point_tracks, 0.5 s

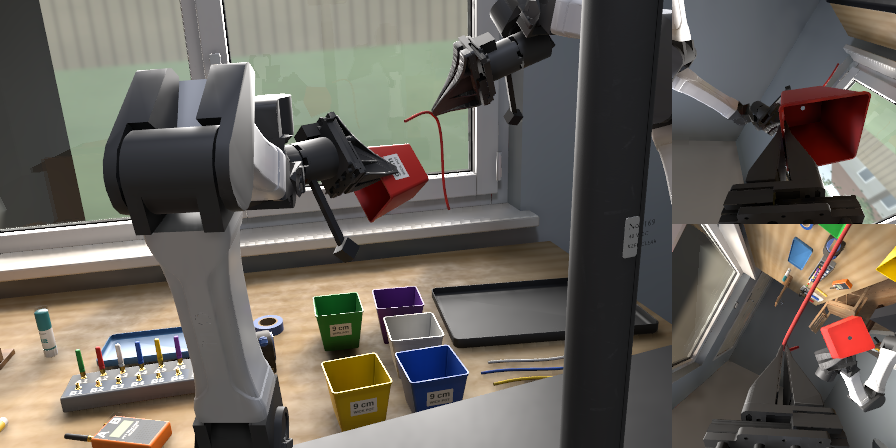R 176 -195 979, -92 39 10, 20 65 -73, 2. L 78 -76 822, 79 -26 55, -41 44 79, 0. Camera 547, -7 -95 -29
0: (504.2, 80.1, 0.966)
1: (435.7, 105.8, 0.987)
2: (440.0, 112.5, 0.970)
10: (321.9, 188.8, 0.755)
11: (385.6, 173.8, 0.830)
12: (392.6, 166.5, 0.813)

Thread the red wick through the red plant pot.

0: (504.3, 80.1, 0.966)
1: (436.0, 106.2, 0.986)
2: (439.8, 112.2, 0.971)
10: (335.5, 178.6, 0.741)
11: (392.3, 150.2, 0.817)
12: (398.0, 141.4, 0.801)
